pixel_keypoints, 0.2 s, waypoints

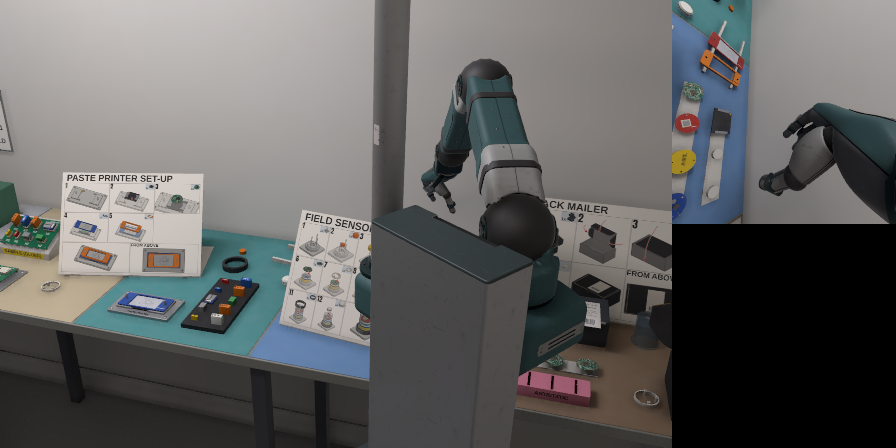R 280 -56 1881, 36 73 58, -49 -39 78, 46, tips 15 5 124, 15 89 125, 6 43 74. Base. Camera 1835, -1 -90 -43

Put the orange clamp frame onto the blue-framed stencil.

R590415500611473502597462498t500500500i500500500m500500500 B561503570
